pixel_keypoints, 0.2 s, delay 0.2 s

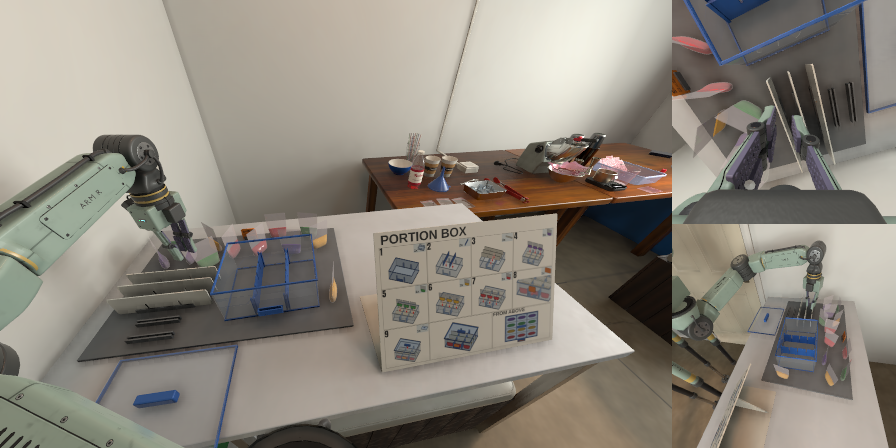R -391 65 568, 0 81 59, -20 58 -79, 20. Base. Camera 542, 0 -80 -60

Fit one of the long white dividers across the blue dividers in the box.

R306485522333535520325551521 B500500500
